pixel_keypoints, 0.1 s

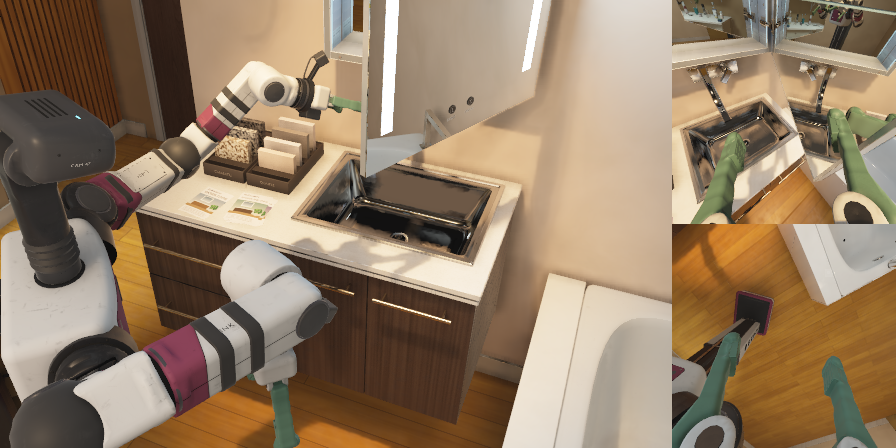R -80 224 844, 0 80 60, 37 56 -74, 100. L 36 -255 1477, 82 10 57, 54 20 -81, 100. Camera 2034, 0 -80 -60

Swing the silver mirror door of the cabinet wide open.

R428666500422714500451823500 L488324480551343471520339480
